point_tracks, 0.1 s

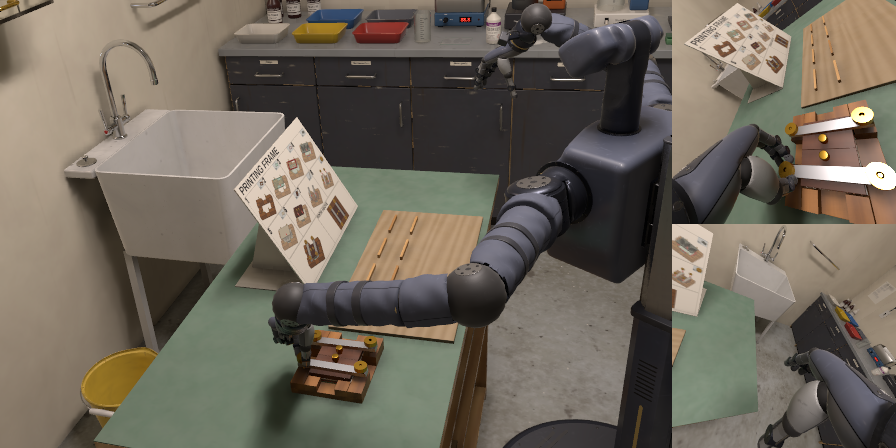R 420 -354 1907, 8 87 49, -65 -33 68, 96, tips 15 -12 123, 21 106 124, 4 106 125, -13 107 122, -28 104 102. L -62 255 1403, 9 87 48, 22 45 -86, 16, tips 16 -31 124, 24 -60 125, 6 -63 125, -10 -43 56, -22 -42 51. Base. Camera 966, -8 -86 -50
0: (495.8, 43.5, 1.847)
1: (512.6, 93.0, 1.867)
2: (477.2, 84.2, 1.946)
3: (0.015, -0.012, 0.123)
4: (0.021, 0.106, 0.124)
5: (0.004, 0.106, 0.125)
6: (-0.013, 0.107, 0.122)
7: (-0.028, 0.104, 0.102)
10: (296.0, 303.7, 1.345)
11: (304.7, 360.2, 1.387)
12: (301.4, 348.8, 1.418)
13: (0.016, -0.031, 0.124)
14: (0.024, -0.060, 0.125)
15: (0.006, -0.063, 0.125)
16: (-0.010, -0.043, 0.056)
17: (-0.022, -0.042, 0.051)
base: (0.000, 0.000, 0.000)

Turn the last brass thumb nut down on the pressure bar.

0: (495.5, 43.6, 1.847)
1: (512.4, 93.1, 1.867)
2: (477.0, 84.3, 1.946)
10: (295.4, 303.1, 1.346)
11: (300.6, 357.4, 1.395)
12: (304.0, 350.4, 1.413)
13: (0.015, -0.048, 0.119)
14: (0.022, -0.053, 0.123)
15: (0.006, -0.056, 0.122)
17: (-0.021, -0.041, 0.052)
